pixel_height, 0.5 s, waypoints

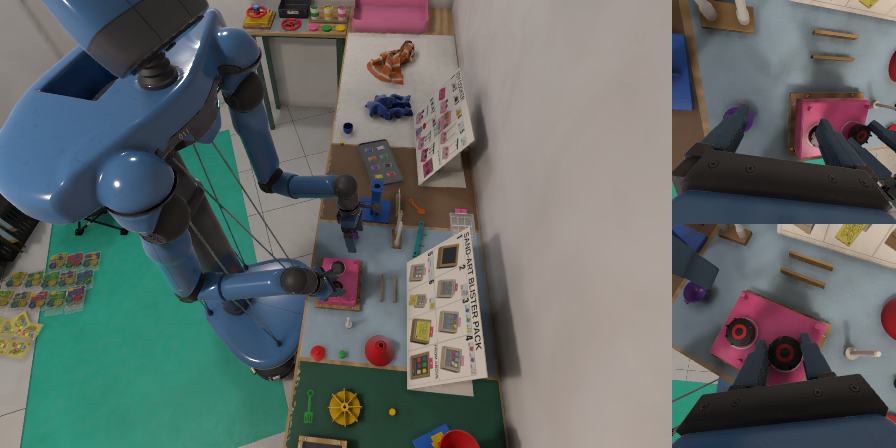R -26 1112 485, 50 82 28, 49 0 -87, 45. L 38 1085 648, 15 96 -24, -26 -20 -94, 94. Base. Camera 1191, -2 84 55, 100 3 0

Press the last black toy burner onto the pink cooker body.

R336286066500500500490 L355237106500500500500 B500500500
